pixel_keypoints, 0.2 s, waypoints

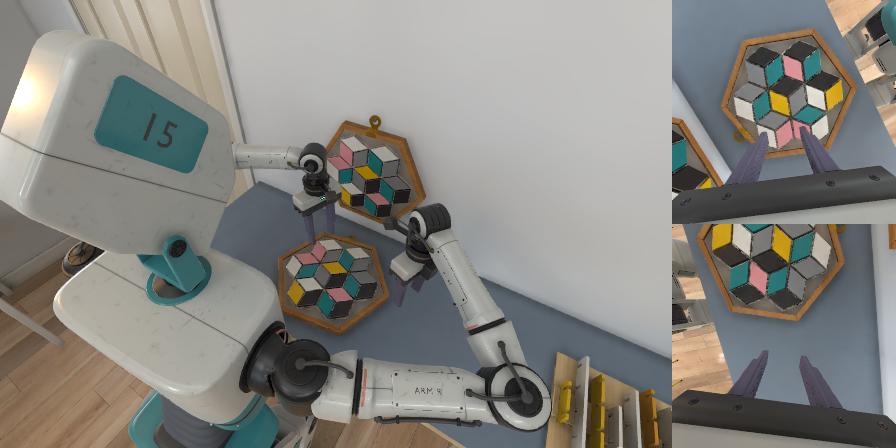R 178 174 779, 0 69 72, 79 -44 43, 58. L -43 31 932, 5 74 67, -79 44 -43, 58. Base. Camera 834, 0 -69 -72

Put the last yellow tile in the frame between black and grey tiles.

R579559500 L481462493471517499493499499 B500500500
